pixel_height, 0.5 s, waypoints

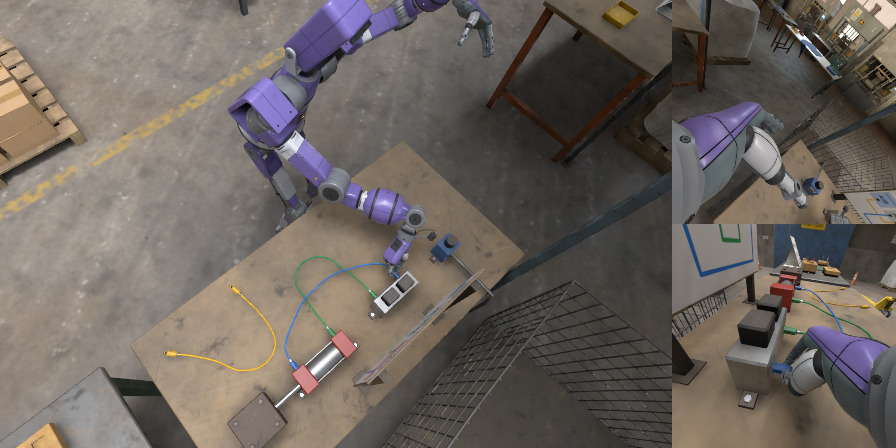R 312 1354 411, 25 90 -37, -82 0 -57, 0, tips 12 52 118, 14 75 126, 7 45 63, -10 43 56. L 497 889 1002, -8 45 -89, -94 -33 -8, 96, tips 15 12 123, 21 -106 124, 4 -106 125, -13 -107 122. Base. Camera 1404, 6 92 40, 100 -6 0

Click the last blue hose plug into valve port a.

R400271053499498499500t509525481i513440468m500500500r500500500 L476047514500500500478i494500500m501560465r502560473 B500500500
